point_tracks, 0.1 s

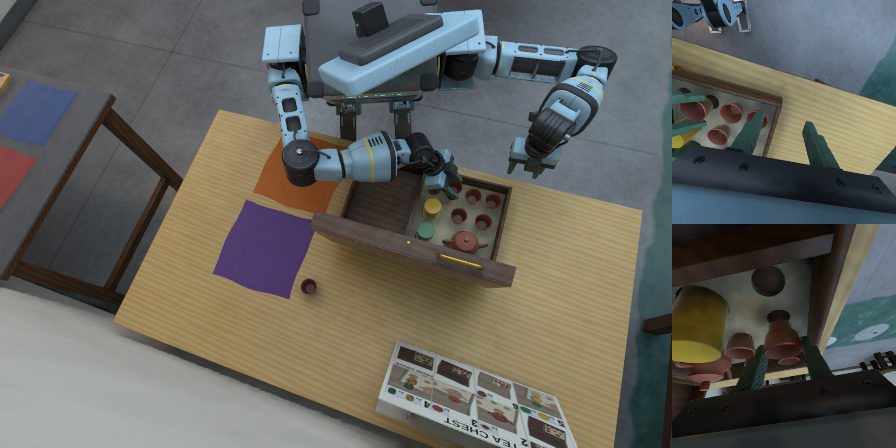R 353 -107 1240, 65 42 63, 28 -91 31, 46. L 511 -144 1150, 11 36 93, 96 22 -20, 55. Base. Camera 1222, -11 -35 -93
0: (434.5, 166.1, 1.165)
1: (452.8, 196.6, 1.230)
2: (457.1, 177.0, 1.251)
10: (536.7, 147.2, 1.039)
11: (536.5, 173.0, 1.143)
12: (507.9, 167.8, 1.158)
base: (0.000, 0.000, 0.000)

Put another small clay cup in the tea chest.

0: (434.4, 166.9, 1.168)
1: (452.8, 196.8, 1.234)
2: (456.9, 178.1, 1.254)
